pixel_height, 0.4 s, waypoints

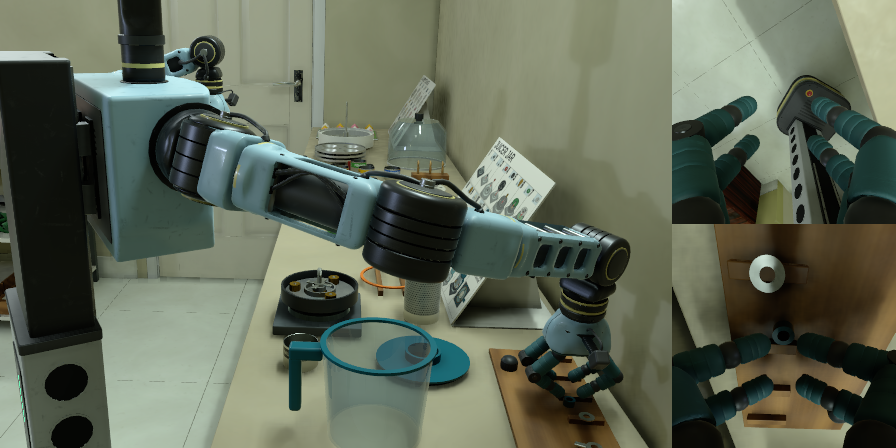R 337 507 816, -1 100 10, -100 -1 0, 16, tips 19 -16 109, 19 16 109, -19 16 109, -19 -16 109. L -270 306 1441, 0 100 0, 85 0 -53, 42, tips 18 29 131, 19 -29 131, -19 -29 131, -19 29 131. Base. Camera 521, 1 31 95, 100 -2 0

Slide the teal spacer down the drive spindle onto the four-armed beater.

R563396008500500500500t500500500i500500500m500500500r500500500 L210153215500500500501t500500500i500500500m500499500 B500500500
